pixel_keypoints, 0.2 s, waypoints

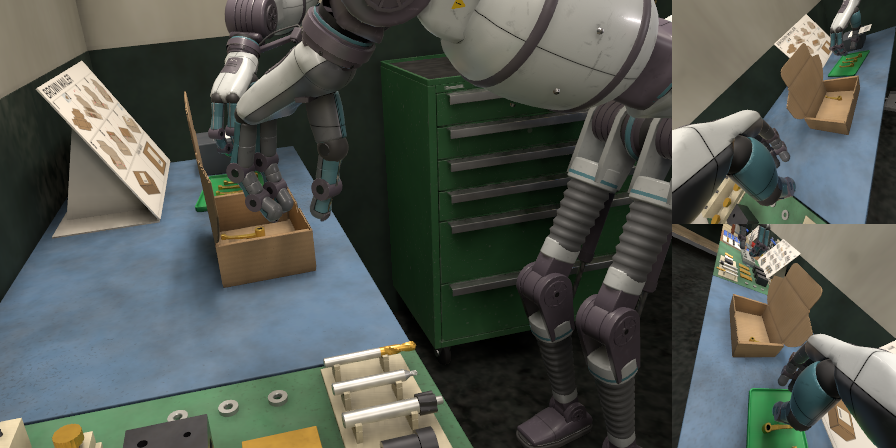R -176 -152 1149, 8 92 38, -42 37 -83, 27, tips 21 34 153, 30 81 154, 6 82 155. L -39 -25 632, 9 92 38, 90 9 -43, 27, tips 21 -34 153, 30 -82 154, 6 -82 155. Base. Camera 1243, -9 -92 -38

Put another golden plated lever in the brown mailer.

R397311545412395545397406543t500500500i500500500m500500500 L448293501480466502445462499t500499499i500500500m500499499 B500500500
